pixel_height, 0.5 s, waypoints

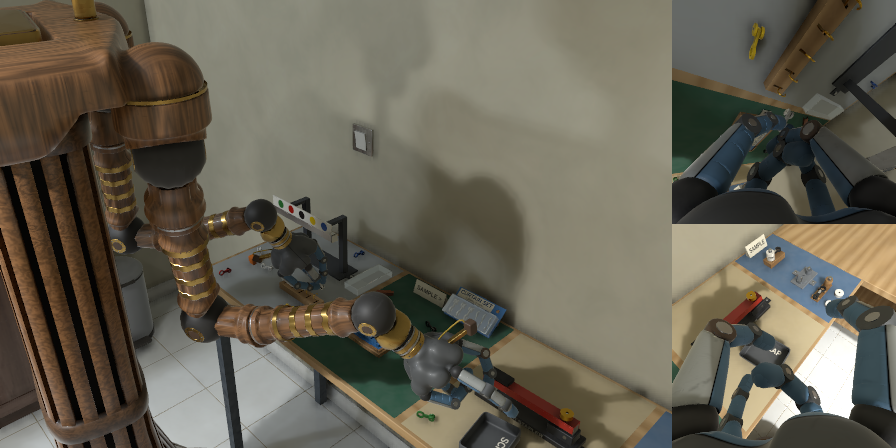R 264 883 902, 74 67 -11, -57 53 -63, 0, tips 0 -30 166, 87 0 179, 0 -26 113, -88 0 179. L -66 962 1441, 47 85 22, -50 6 86, 0, tips 0 -19 148, 9 0 178, 0 24 112, -9 0 178. Base. Camera 1059, -1 48 88, 100 2 0

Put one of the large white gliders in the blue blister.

R480400176500500500501t500500500i500500500m500500500r500500500 L343298088549583533501t500493491i488500493m500503503r512500493 B500500500
